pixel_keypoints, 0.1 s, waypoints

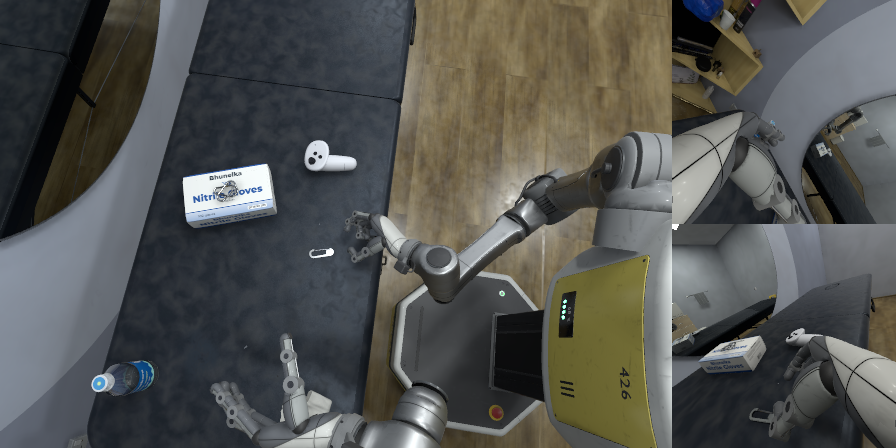R 27 38 977, -80 26 55, -13 -96 26, 20, tips 15 25 122, 17 76 124, 7 47 80, -11 44 71. L -117 202 581, -52 -75 40, 76 -63 -18, 104, tips 9 10 133, 25 -112 135, 7 -113 135, -11 -113 131. Camera 1724, -1 -26 -96

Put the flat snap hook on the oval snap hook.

R562512504519544504517515506t500500500m500500500r500500499 L457835500449674500386748500
